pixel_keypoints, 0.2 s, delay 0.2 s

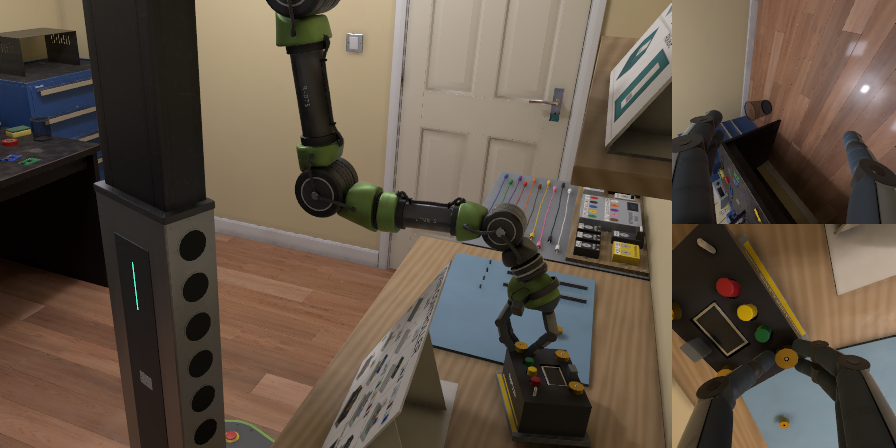R 351 226 1161, -4 91 41, -85 -25 47, 19, tips 0 -18 146, 12 18 147, -12 18 146. L -637 -127 1952, 3 40 92, -14 91 -39, 126, tips 0 75 145, 12 -74 147, -12 -74 147. Base. Camera 1620, 3 -91 -41

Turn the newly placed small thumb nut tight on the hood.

R695596500687683500682674500t500508497i500493497m500494498 L286411500 B500500500
